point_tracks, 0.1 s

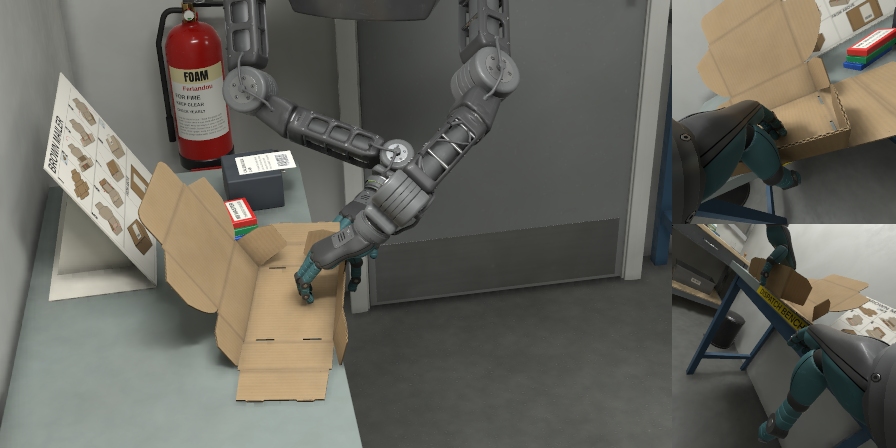R 36 67 2162, -21 96 18, -57 2 -82, 96, tips 15 -23 117, 21 116 118, 4 117 119, -12 118 115. L -10 110 1905, -5 79 61, 98 -7 17, 62, tips 15 -8 124, 21 -85 125, 4 -87 125, -12 -88 121. Base. Camera 1897, -5 -86 -51
0: (366.4, 198.4, 2.141)
1: (369.1, 255.3, 2.209)
2: (336.7, 258.2, 2.114)
3: (0.015, -0.023, 0.117)
4: (0.021, 0.116, 0.118)
5: (0.004, 0.117, 0.119)
6: (-0.012, 0.118, 0.115)
10: (333.0, 231.7, 1.832)
11: (352.6, 283.8, 1.912)
12: (306.3, 287.4, 1.898)
13: (0.015, -0.008, 0.124)
14: (0.021, -0.085, 0.125)
15: (0.004, -0.087, 0.125)
16: (-0.012, -0.088, 0.121)
base: (0.000, 0.000, 0.000)

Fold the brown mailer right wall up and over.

0: (367.6, 197.9, 2.143)
1: (370.2, 254.7, 2.212)
2: (337.8, 257.6, 2.117)
6: (-0.012, 0.118, 0.116)
10: (335.2, 237.3, 1.844)
11: (353.2, 287.6, 1.924)
12: (315.4, 291.7, 1.914)
15: (0.004, -0.078, 0.126)
16: (-0.012, -0.086, 0.122)
